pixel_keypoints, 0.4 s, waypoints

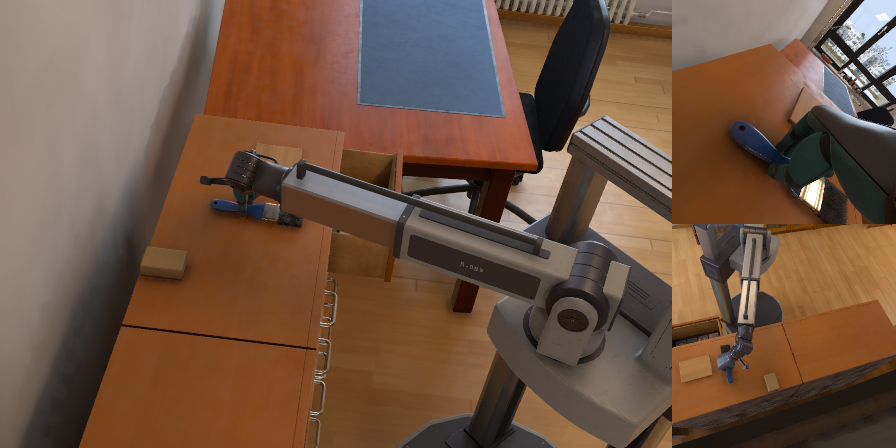R -215 -46 1946, -9 71 70, 8 -69 72, 17, tips 15 27 125, 20 58 122, 4 59 122, -8 29 71, -17 31 62. Camera 1360, 9 -71 -70

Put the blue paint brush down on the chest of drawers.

R409413500407475503409466497t500504496i499498499m500500498r500500499l501500501
